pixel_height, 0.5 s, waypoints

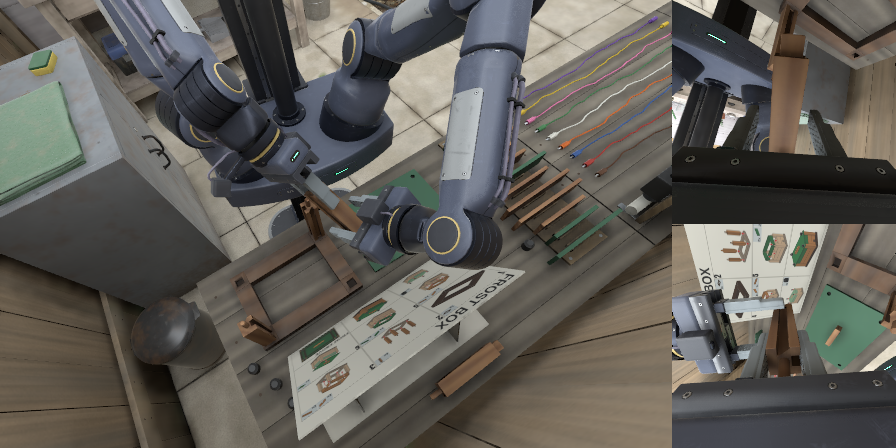R -59 450 283, 57 79 -23, -63 60 50, 29. L -22 487 268, -63 60 49, -53 14 -84, 55. Base. Camera 777, -8 88 46, 100 9 0

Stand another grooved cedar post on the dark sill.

R313195341503503505471 L372218318492500490500 B500500500
